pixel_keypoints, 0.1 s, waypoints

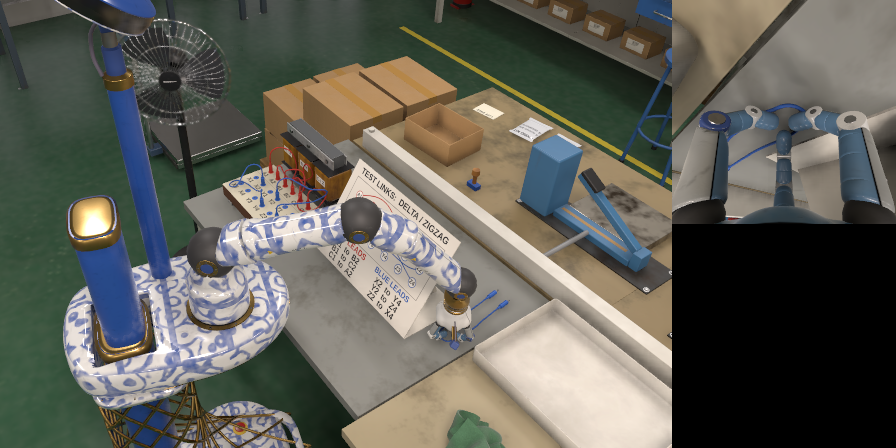R 294 285 1751, 3 59 81, -82 -45 36, 13, tips 0 -15 133, 12 7 132, -13 7 133. Base. Camera 1359, 1 -76 -65

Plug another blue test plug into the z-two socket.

R601649486605691484589674488t500492500i509504501m494503500 B500500500
